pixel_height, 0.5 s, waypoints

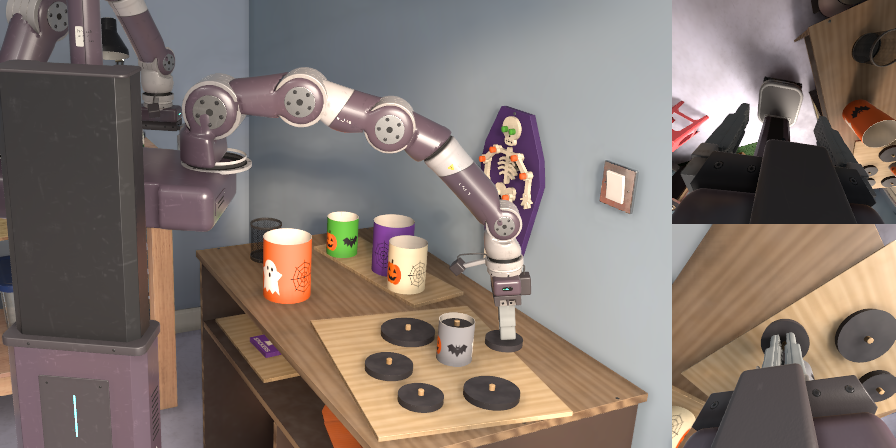R 351 735 1514, 13 99 -1, -9 0 -100, 9. L -383 533 1931, 0 100 0, 100 0 -10, 94. Base. Camera 807, 1 33 94, 100 -3 0

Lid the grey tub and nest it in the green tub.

R487297138499501494492 L159158274500500500500 B500500500
